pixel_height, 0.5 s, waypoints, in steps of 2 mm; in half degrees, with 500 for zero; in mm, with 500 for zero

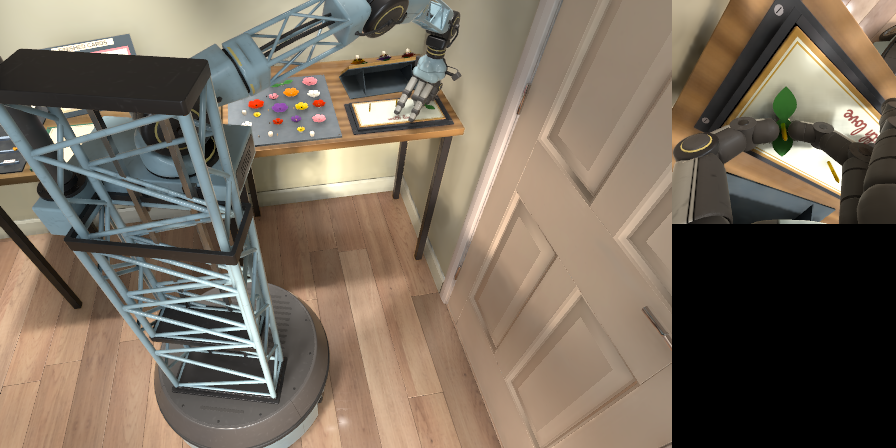R 309 867 1312, -7 100 -7, -68 -9 -73, 9, tips 0 -18 158, 30 114 166, 0 15 161, -30 114 166. Camera 1691, 0 75 66, 100 0 0

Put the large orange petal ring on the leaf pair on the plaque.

R423103412500500500526t500486500i500510492m500515499r500510492
